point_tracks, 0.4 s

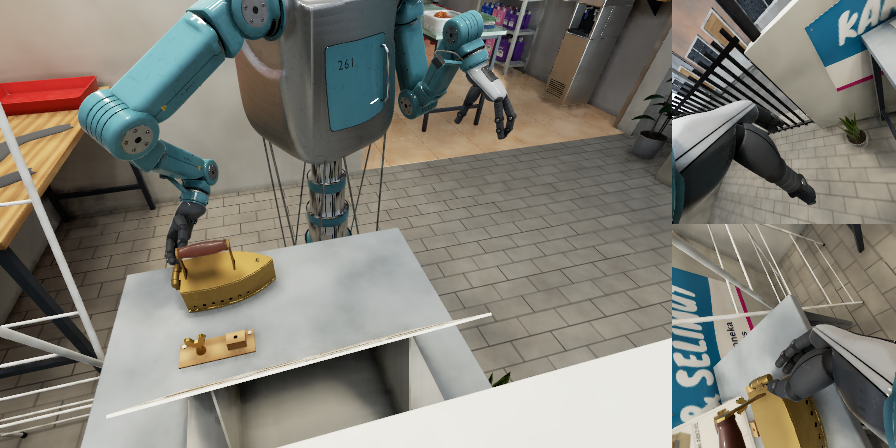R -350 69 777, 29 66 -70, -54 71 45, 21, tips 15 28 125, 21 65 125, 4 65 125. L 355 -241 864, 1 76 65, -70 -46 55, 96, tips 15 12 123, 21 -106 124, 4 -106 125. Base. Camera 618, -1 -76 -65
0: (178.2, 219.2, 0.860)
1: (180.3, 248.0, 0.768)
2: (174.0, 260.5, 0.786)
3: (0.015, 0.028, 0.125)
4: (0.021, 0.065, 0.125)
5: (0.004, 0.065, 0.125)
10: (492.5, 74.8, 0.786)
11: (457.7, 118.4, 0.895)
12: (501.4, 132.7, 0.832)
13: (0.015, 0.012, 0.123)
14: (0.021, -0.106, 0.124)
15: (0.004, -0.106, 0.125)
base: (0.000, 0.000, 0.000)

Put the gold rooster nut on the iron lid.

0: (173.5, 212.2, 0.881)
1: (170.6, 240.4, 0.786)
2: (164.8, 252.3, 0.806)
3: (0.015, 0.028, 0.124)
5: (0.005, 0.065, 0.125)
10: (492.7, 75.0, 0.786)
11: (457.9, 118.5, 0.895)
12: (501.5, 132.8, 0.832)
base: (0.001, 0.000, 0.071)
